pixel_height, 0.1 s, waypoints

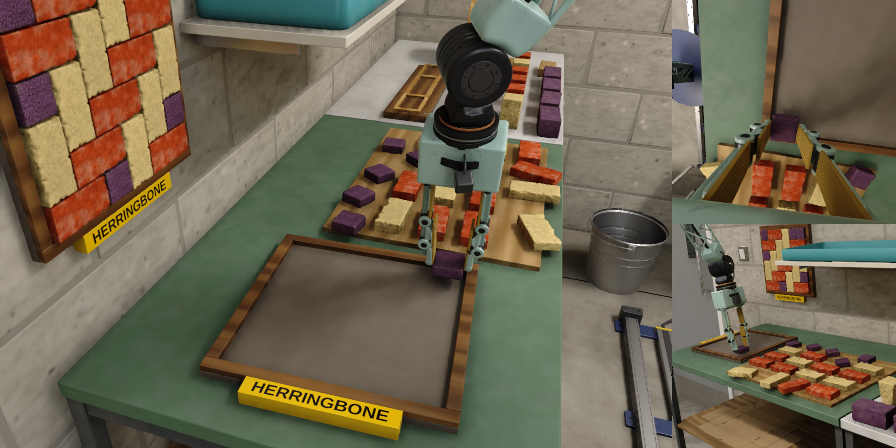R 198 548 814, 5 98 17, -96 0 28, 51. Base. Camera 622, 0 52 85, 100 -1 0

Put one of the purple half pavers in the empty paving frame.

R450259056499500501489 B500500500
